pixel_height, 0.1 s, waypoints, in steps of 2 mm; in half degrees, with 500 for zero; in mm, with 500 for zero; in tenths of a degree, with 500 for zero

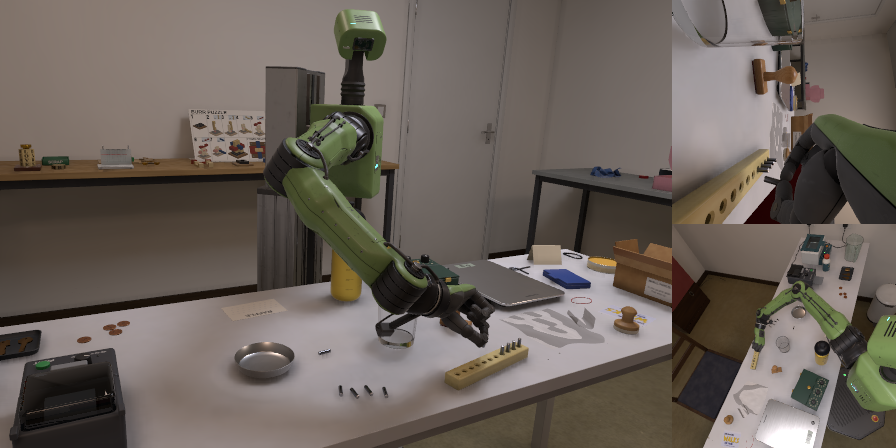R 284 392 809, 77 62 -16, 32 -16 93, 0, tips 18 37 106, 19 54 108, 6 44 65, -10 42 58. Base. Camera 1196, 1 24 97, 100 -4 0

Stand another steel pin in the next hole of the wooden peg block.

R502332404480495490500t500503498i500497499m500500500r500501499 B500500500
